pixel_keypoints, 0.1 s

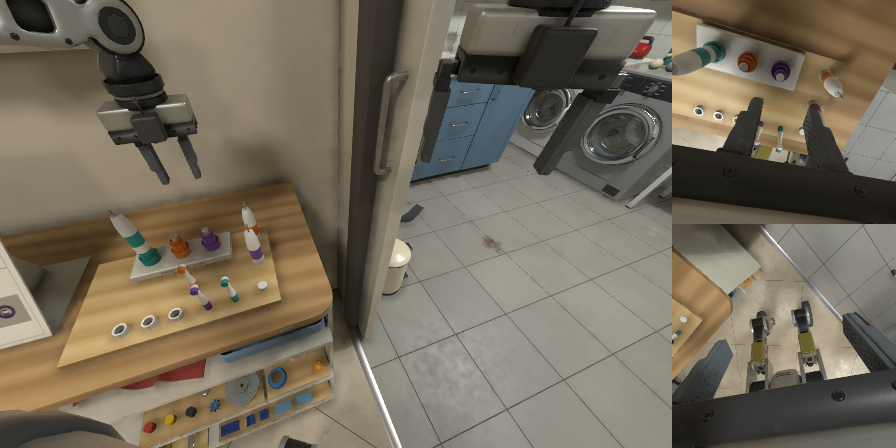R 162 -75 268, 0 71 70, 98 15 -16, 110. L -279 -91 442, -1 72 69, 93 -25 27, 41. Base. Camera 1303, 0 -71 -70

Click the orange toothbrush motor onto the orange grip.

R714178501586386500713405501 L348330566394422555356432557 B500500500
